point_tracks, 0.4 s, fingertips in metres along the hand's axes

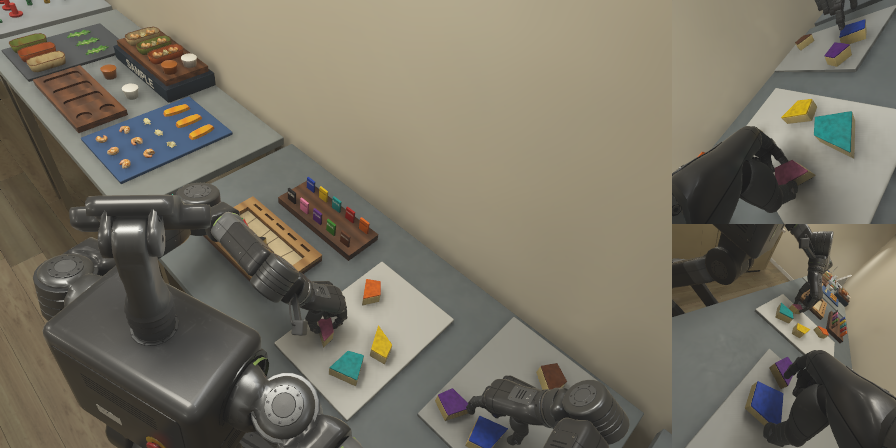R 288 370 923, -6 68 73, -76 -50 41, 46, tips 15 5 124, 15 88 126, 6 44 74, -10 40 66, -21 39 60. L -21 223 1083, -6 68 73, -95 20 -26, 13, tips 15 -27 124, 15 -66 125, 6 -43 70, -10 -40 62, -21 -39 56. Base. Camera 986, 6 -69 -73
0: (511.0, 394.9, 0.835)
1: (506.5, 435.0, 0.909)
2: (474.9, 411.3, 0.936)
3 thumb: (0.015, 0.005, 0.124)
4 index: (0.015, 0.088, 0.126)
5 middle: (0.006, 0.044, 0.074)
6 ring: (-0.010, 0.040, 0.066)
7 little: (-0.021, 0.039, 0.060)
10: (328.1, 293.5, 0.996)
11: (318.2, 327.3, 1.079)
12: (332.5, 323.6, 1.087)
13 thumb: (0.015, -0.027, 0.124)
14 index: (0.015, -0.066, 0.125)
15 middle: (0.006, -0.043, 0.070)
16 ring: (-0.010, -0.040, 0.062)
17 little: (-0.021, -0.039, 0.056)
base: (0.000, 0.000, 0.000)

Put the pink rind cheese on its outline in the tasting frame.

0: (511.0, 395.0, 0.835)
1: (506.6, 435.1, 0.909)
2: (474.8, 411.3, 0.936)
3 thumb: (0.015, 0.006, 0.124)
4 index: (0.015, 0.087, 0.126)
6 ring: (-0.010, 0.041, 0.066)
7 little: (-0.021, 0.039, 0.059)
10: (321.8, 269.3, 0.985)
11: (314.8, 304.2, 1.071)
12: (323.9, 302.7, 1.075)
13 thumb: (0.015, -0.037, 0.122)
14 index: (0.016, -0.057, 0.123)
15 middle: (0.006, -0.044, 0.066)
16 ring: (-0.010, -0.040, 0.059)
17 little: (-0.021, -0.040, 0.053)
